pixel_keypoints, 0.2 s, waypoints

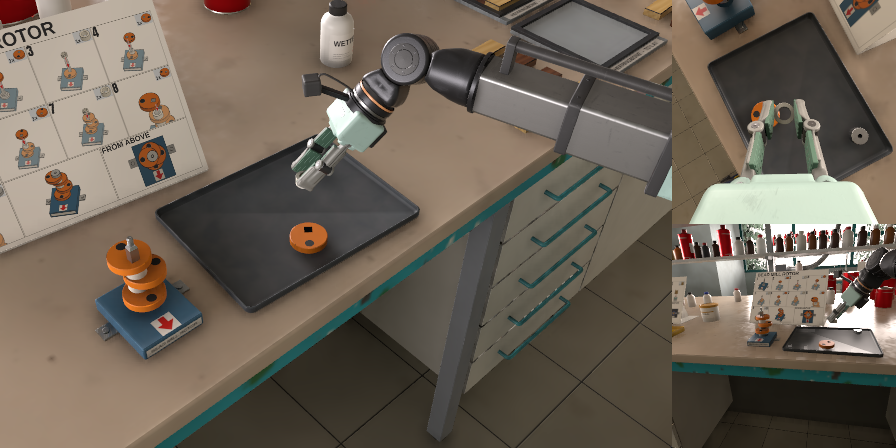R -44 -77 1157, -65 65 40, -25 -67 70, 25. Base. Camera 1746, 4 -73 -69

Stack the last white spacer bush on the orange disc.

R489343458437443461432419457 B500500500
